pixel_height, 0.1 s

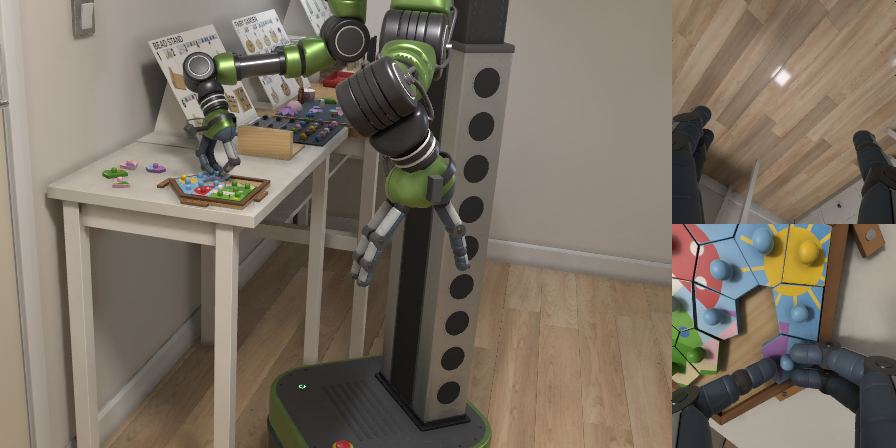R -234 571 1803, 1 100 -2, -71 3 71, 11, tips 0 -15 129, 12 13 131, -12 13 131. L 125 419 983, 0 100 0, 92 0 38, 126, tips 0 75 145, 12 -74 147, -12 -74 147. Base. Camera 589, 2 35 94, 100 -6 0

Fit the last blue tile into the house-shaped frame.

R217170029500501500501t500500501i500500500 L412265170500500500500 B500500500
